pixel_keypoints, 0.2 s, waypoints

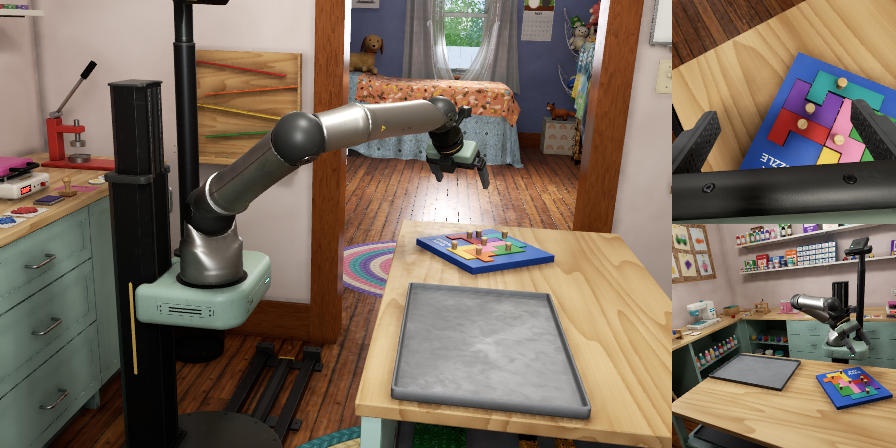R 302 -107 1665, 36 58 73, 82 18 -54, 110. Base. Camera 524, 3 -96 -28

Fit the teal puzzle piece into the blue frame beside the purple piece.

R609383498597425498646438499 B500500500
